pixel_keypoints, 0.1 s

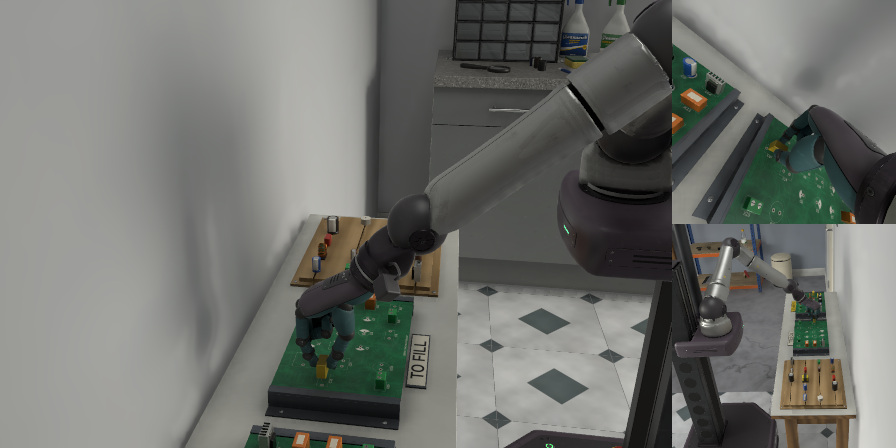R -18 185 939, -3 91 41, -99 -9 13, 1, tips 15 36 124, 16 58 125, 6 45 62, -10 43 56, -22 42 51. Base. Camera 586, -1 -92 -39

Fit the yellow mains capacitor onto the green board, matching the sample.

R489587501493702501481700500t502516495i502485494m500500500r500500500l501499500 B500500500
